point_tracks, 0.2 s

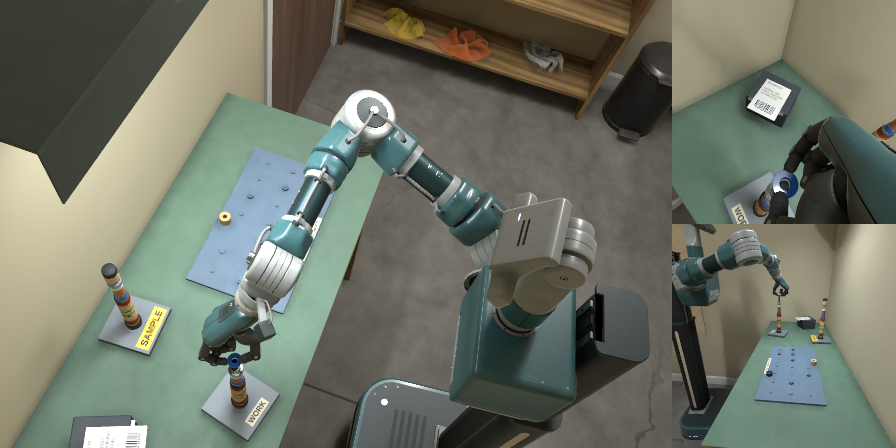R -177 244 1086, 12 76 64, -99 14 1, 11, tips 18 29 107, 18 65 108, 6 44 66, -10 42 59, -21 41 53. Camera 1332, 10 -52 -85
0: (218.2, 316.5, 1.009)
1: (243.1, 360.7, 1.085)
2: (225.9, 363.1, 1.086)
3: (0.018, 0.029, 0.107)
4: (0.018, 0.065, 0.108)
5: (0.006, 0.044, 0.066)
6: (-0.010, 0.042, 0.059)
7: (-0.021, 0.041, 0.053)

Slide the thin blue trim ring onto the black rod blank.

0: (218.4, 317.7, 1.014)
1: (242.2, 361.6, 1.091)
2: (226.8, 363.8, 1.091)
3: (0.018, 0.031, 0.106)
4: (0.018, 0.062, 0.107)
